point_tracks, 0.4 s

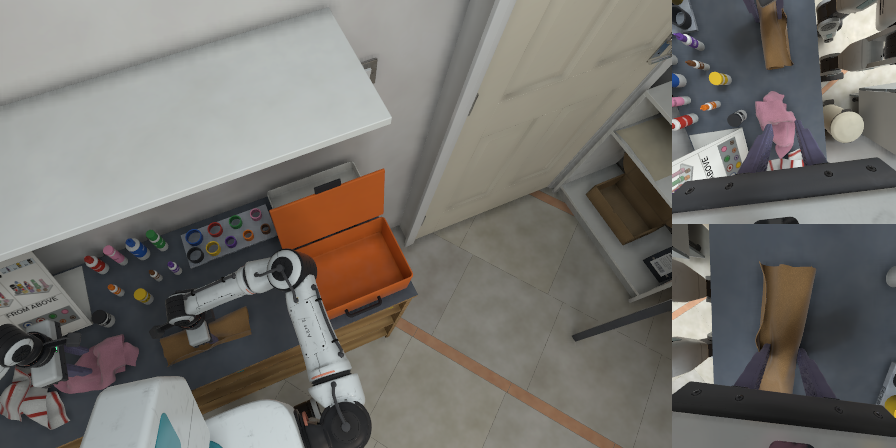R -356 301 1253, 1 41 91, -36 -85 38, 51. L -604 328 1054, 1 41 91, 38 84 -38, 41. Base. Camera 1281, -1 -40 -91
0: (197.0, 320.3, 1.143)
1: (212.6, 340.8, 1.239)
2: (206.3, 317.3, 1.266)
10: (52.2, 353.8, 0.945)
11: (84.2, 372.9, 1.043)
12: (80.1, 348.5, 1.066)
base: (0.000, 0.000, 0.000)

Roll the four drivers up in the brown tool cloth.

0: (197.0, 319.9, 1.143)
1: (212.5, 339.9, 1.240)
2: (206.5, 317.5, 1.266)
10: (52.3, 353.8, 0.945)
11: (84.2, 372.9, 1.043)
12: (80.1, 348.5, 1.066)
